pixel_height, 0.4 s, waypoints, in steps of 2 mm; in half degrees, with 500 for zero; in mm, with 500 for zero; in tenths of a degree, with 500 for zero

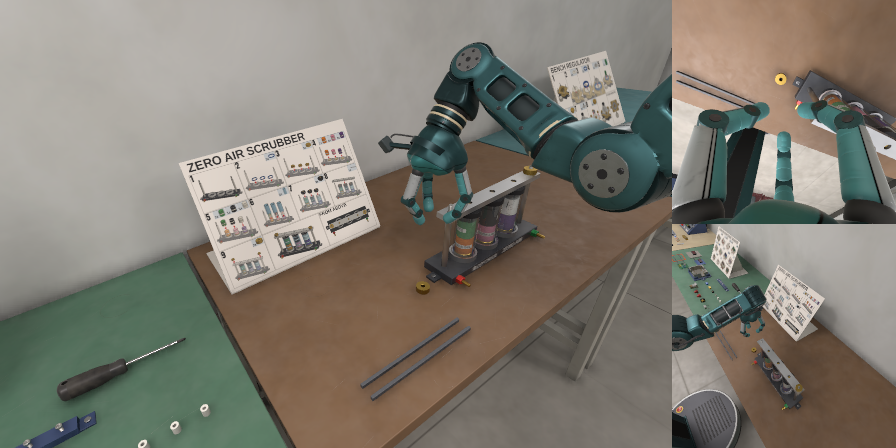R 151 347 569, 0 100 0, 86 0 51, 39, tips 0 -29 152, 24 14 153, -24 14 153. Base. Camera 1336, -4 53 84, 100 8 0

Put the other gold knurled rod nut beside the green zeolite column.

R423273423500479501501t500500500i500500500m500500499
